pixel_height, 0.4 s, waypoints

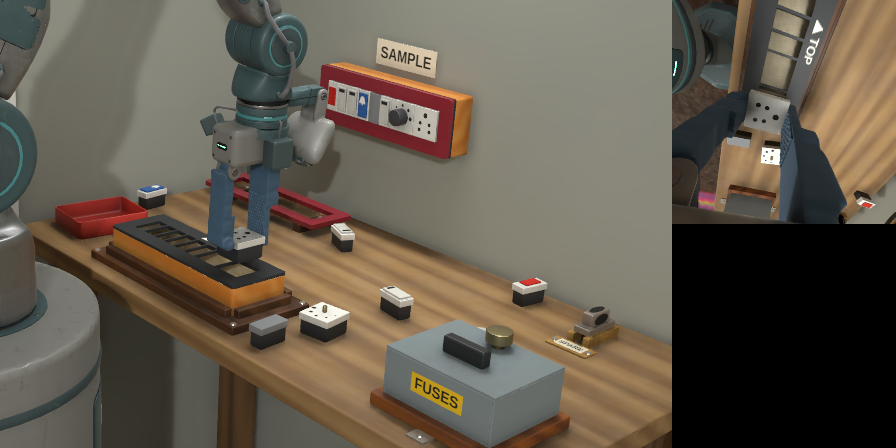R -71 487 1338, -2 100 1, 72 0 70, 43. Camera 581, 2 33 94, 100 -7 0

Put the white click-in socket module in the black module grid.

R252245078499501499490
